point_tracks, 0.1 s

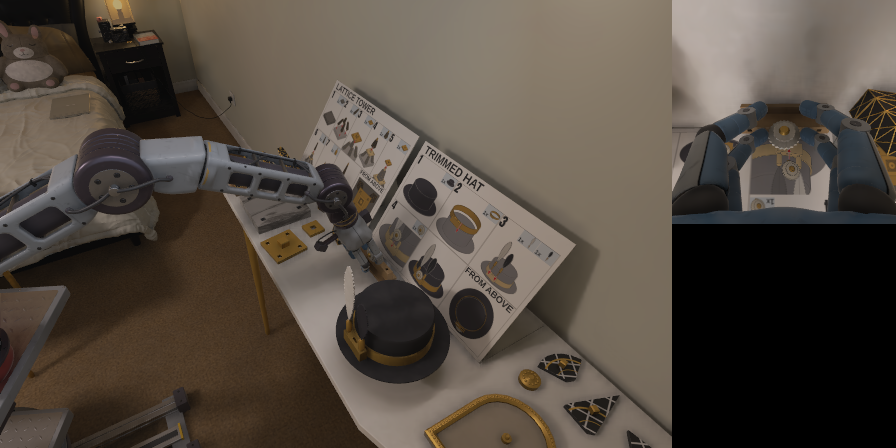R 71 79 1008, 33 60 73, -49 -55 68, 35, tips 18 -26 147, 18 25 147, -18 27 148, -18 -27 148. Base. Camera 764, -1 -76 -65
0: (349.0, 226.3, 0.920)
1: (370.0, 262.4, 0.989)
2: (358.1, 248.8, 1.026)
3: (0.018, -0.026, 0.147)
4: (0.018, 0.025, 0.147)
5: (-0.018, 0.027, 0.148)
6: (-0.018, -0.027, 0.148)
base: (0.000, 0.000, 0.000)

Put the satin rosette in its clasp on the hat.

0: (346.2, 216.5, 0.898)
1: (368.0, 254.3, 0.966)
2: (355.8, 240.6, 1.004)
4: (0.018, 0.026, 0.147)
5: (-0.018, 0.024, 0.147)
6: (-0.018, -0.023, 0.147)
